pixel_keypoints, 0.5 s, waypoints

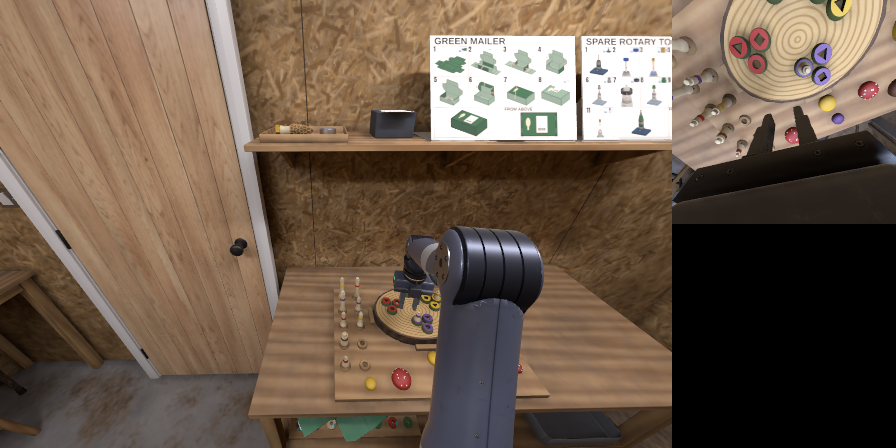R 233 262 726, 0 87 48, 99 8 -14, 30. Base. Camera 760, 0 -87 -49

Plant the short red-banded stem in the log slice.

R524628417513667424529670423 B500500500
